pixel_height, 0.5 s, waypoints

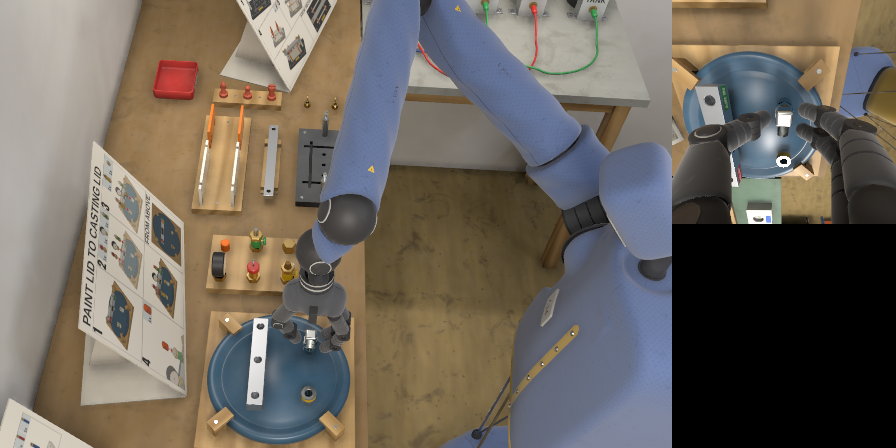R 45 1300 796, 0 100 0, 100 0 -6, 34, tips 0 -29 177, 15 28 178, -15 28 178. Base. Camera 1389, 5 77 64, 100 -7 0

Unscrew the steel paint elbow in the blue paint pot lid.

R310336089500499500488t500506500i500493500m500494500 B500500500
